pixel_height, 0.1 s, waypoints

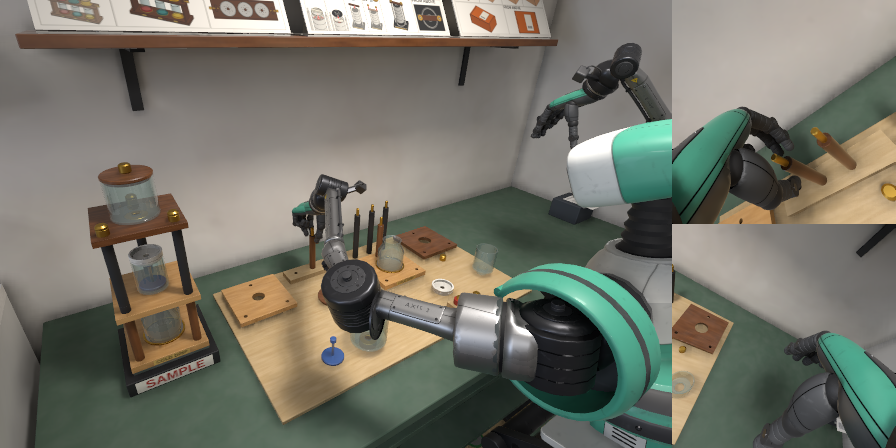R 572 246 974, 1 100 0, -37 0 93, 96, tips 15 -12 123, 21 106 124, 4 106 125, -13 107 122, -28 104 102. L -53 525 936, -4 100 6, 54 7 -84, 30, tips 15 -25 124, 24 -70 125, 6 -70 125, -10 -40 66, -21 -39 60. Base. Camera 660, 1 46 89, 100 -2 0

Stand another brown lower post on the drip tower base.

R553138414500499500500t500500500 L312237127500500500500t500500500i500500500m500500500r500500499l500499499 B500500500
